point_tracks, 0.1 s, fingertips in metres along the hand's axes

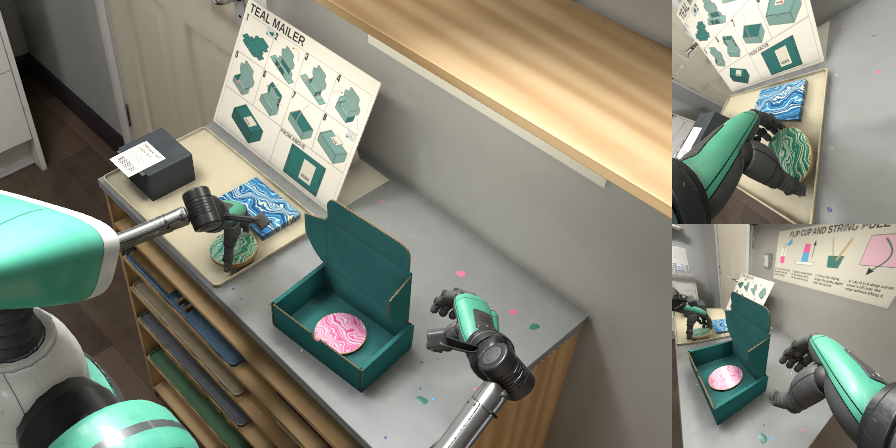R 159 162 1388, -42 30 85, 23 -88 42, 44, tips 15 17 124, 21 76 125, 4 76 125, -12 76 121, -28 78 109. L -197 43 1714, -1 71 71, -21 69 -69, 88, tips 15 6 125, 21 -96 126, 4 -98 126, -13 -92 121, -28 -93 108. Base. Camera 2083, 1 -71 -70
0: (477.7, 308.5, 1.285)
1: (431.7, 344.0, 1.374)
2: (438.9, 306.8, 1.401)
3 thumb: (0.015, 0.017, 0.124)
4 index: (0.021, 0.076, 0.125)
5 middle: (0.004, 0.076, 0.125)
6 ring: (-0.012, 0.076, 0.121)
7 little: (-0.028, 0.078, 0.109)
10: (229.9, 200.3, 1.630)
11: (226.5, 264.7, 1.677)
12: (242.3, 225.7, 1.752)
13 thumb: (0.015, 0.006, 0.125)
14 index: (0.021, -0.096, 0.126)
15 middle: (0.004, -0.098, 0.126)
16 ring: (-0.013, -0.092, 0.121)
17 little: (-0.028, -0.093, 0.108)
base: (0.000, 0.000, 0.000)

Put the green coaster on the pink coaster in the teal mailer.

0: (477.7, 308.5, 1.285)
1: (431.7, 344.1, 1.374)
2: (438.9, 306.8, 1.401)
5 middle: (0.004, 0.076, 0.126)
10: (229.6, 195.9, 1.622)
11: (227.2, 258.0, 1.674)
12: (241.0, 224.3, 1.739)
13 thumb: (0.015, -0.002, 0.126)
14 index: (0.021, -0.091, 0.126)
15 middle: (0.004, -0.095, 0.126)
